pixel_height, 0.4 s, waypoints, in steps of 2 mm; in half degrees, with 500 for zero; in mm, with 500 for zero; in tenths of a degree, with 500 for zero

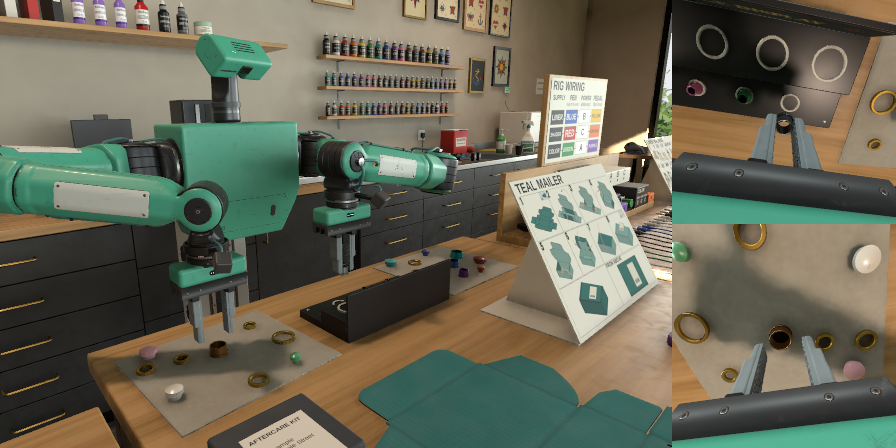R -208 341 680, 0 100 1, -77 0 -64, 41. L 9 292 851, 0 100 0, -77 0 -64, 18. Base. Camera 1250, 0 24 97, 100 2 0

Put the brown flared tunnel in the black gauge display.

R213328455500500500500 L337274470499500501492 B500500500
